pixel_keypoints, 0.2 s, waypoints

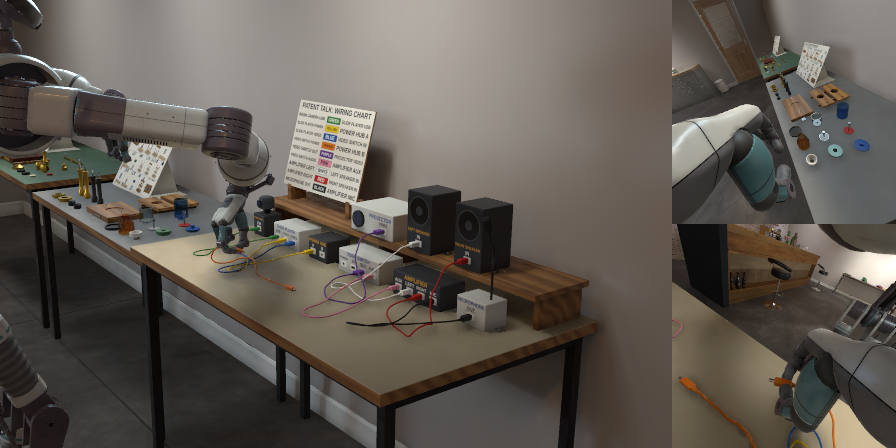R -284 83 2366, 18 98 10, -62 20 -76, 0, tips 24 44 132, 27 69 135, 9 56 79. L -730 -212 2867, 20 90 39, 59 21 -78, 11, tips 24 -36 133, 26 -80 135, 8 -54 93. Base. Camera 1571, 0 -97 -26

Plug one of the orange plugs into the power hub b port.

R397483507409542510406544509t504525485i506475483m500500500 L278357500290408500286406500t500500500i500500501m500500500 B500500500
